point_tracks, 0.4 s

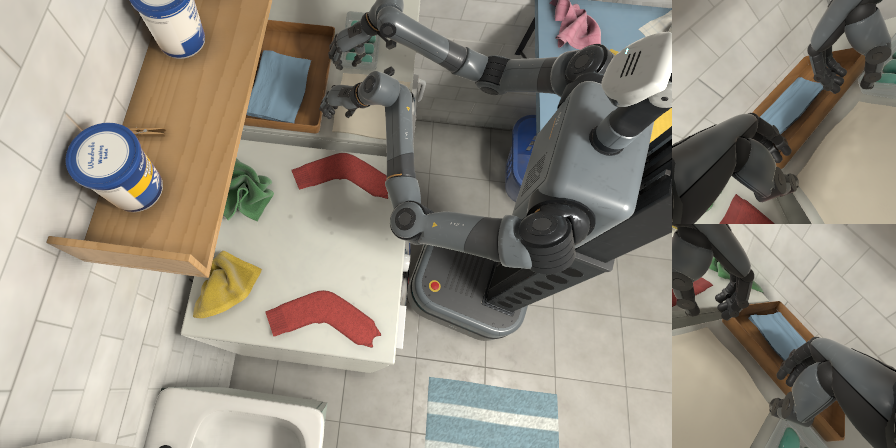R 35 -489 1397, -4 33 94, -99 11 -8, 28, tips 17 25 123, 26 69 124, 6 69 124, -15 69 121. L 15 -332 1344, -3 32 95, 91 41 -10, 28, tips 17 -25 124, 26 -69 125, 6 -69 125, -15 -70 121. Base. Camera 2095, 0 -33 -94
0: (349.1, 33.8, 1.284)
1: (354.1, 61.6, 1.399)
2: (338.6, 62.9, 1.395)
3: (0.017, 0.025, 0.123)
4: (0.026, 0.069, 0.124)
5: (0.006, 0.069, 0.124)
6: (-0.015, 0.069, 0.121)
10: (342.1, 84.6, 1.230)
11: (347.5, 112.6, 1.341)
12: (332.7, 106.4, 1.346)
13: (0.017, -0.025, 0.124)
14: (0.026, -0.069, 0.125)
15: (0.006, -0.069, 0.125)
16: (-0.015, -0.070, 0.121)
base: (0.000, 0.000, 0.000)

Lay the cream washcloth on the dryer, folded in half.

0: (349.3, 41.7, 1.309)
1: (355.2, 68.0, 1.424)
2: (340.0, 70.4, 1.420)
3: (0.017, 0.024, 0.124)
10: (342.5, 89.9, 1.256)
11: (349.0, 117.3, 1.366)
12: (334.6, 111.1, 1.373)
